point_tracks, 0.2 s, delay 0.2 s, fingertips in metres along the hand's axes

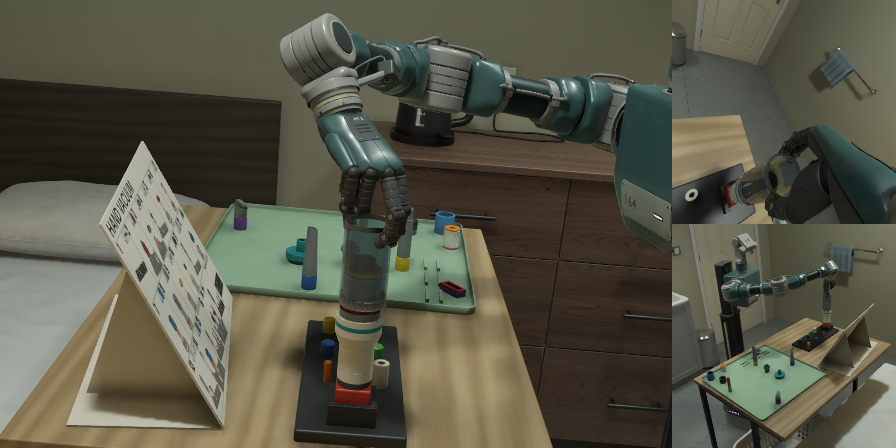R 39 5 1126, -8 95 31, 62 29 -73, 51, tips 15 13 124, 23 79 125, 6 79 125, -10 43 56, -22 42 51. Base. Camera 615, 7 -95 -31
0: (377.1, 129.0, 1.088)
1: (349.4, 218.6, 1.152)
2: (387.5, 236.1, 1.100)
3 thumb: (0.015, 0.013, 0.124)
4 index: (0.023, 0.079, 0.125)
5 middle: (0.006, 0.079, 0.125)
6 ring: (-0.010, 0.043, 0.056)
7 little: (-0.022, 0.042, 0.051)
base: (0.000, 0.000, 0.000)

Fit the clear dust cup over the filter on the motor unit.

0: (377.6, 133.9, 1.090)
1: (358.3, 224.6, 1.151)
2: (379.1, 239.6, 1.103)
3 thumb: (0.016, 0.031, 0.122)
4 index: (0.022, 0.069, 0.124)
5 middle: (0.006, 0.071, 0.123)
6 ring: (-0.010, 0.042, 0.056)
7 little: (-0.021, 0.042, 0.051)
